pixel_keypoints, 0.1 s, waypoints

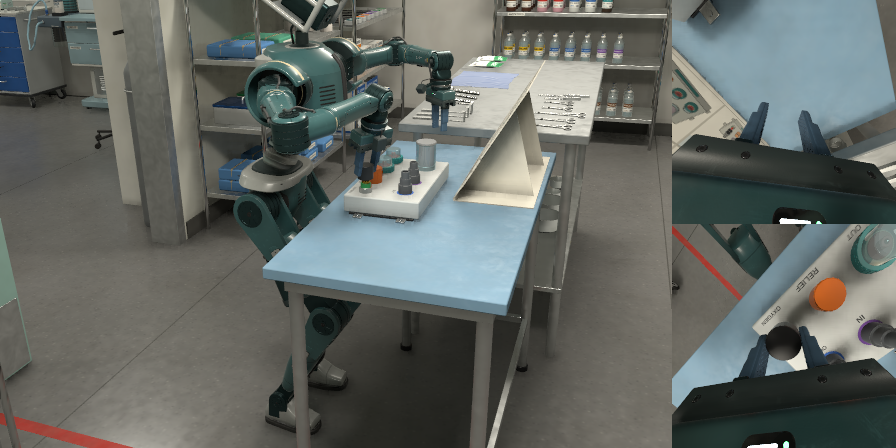R 79 -148 1932, -13 82 56, 79 -26 56, 42. L 337 -320 2335, 3 93 38, -39 -34 86, 43. Base. Camera 728, -3 -92 -38

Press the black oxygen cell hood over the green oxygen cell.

R535361501522423503536417500 L603297500597349500607355500 B500500500
